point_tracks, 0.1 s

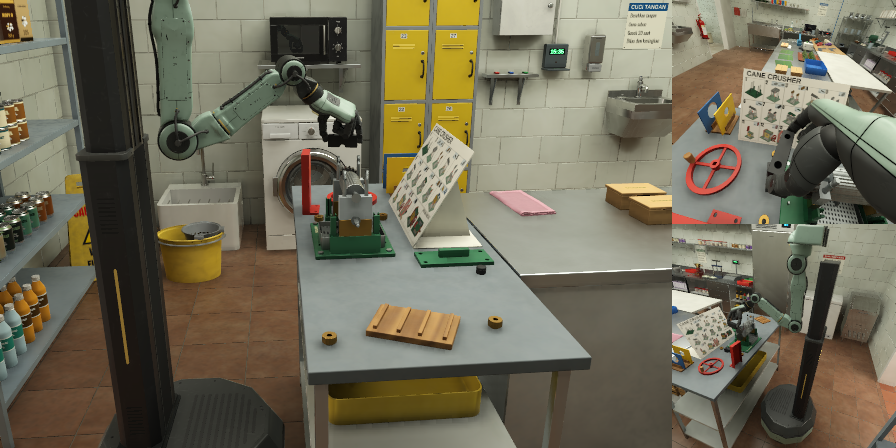R 15 -251 1744, 4 69 73, 99 6 -11, 51, tips 19 12 149, 19 110 151, 8 54 76, -14 51 67. Base. Camera 1460, 0 -94 -33
0: (338.7, 101.5, 1.657)
1: (328.1, 135.6, 1.748)
2: (352.3, 136.6, 1.740)
3: (0.019, 0.012, 0.149)
4: (0.019, 0.110, 0.151)
5: (0.008, 0.054, 0.076)
6: (-0.014, 0.051, 0.067)
base: (0.000, 0.000, 0.000)

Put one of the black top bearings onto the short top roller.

0: (341.9, 100.7, 1.621)
1: (332.3, 135.6, 1.711)
2: (351.8, 135.9, 1.709)
3: (0.020, 0.031, 0.147)
4: (0.020, 0.095, 0.153)
5: (0.008, 0.053, 0.077)
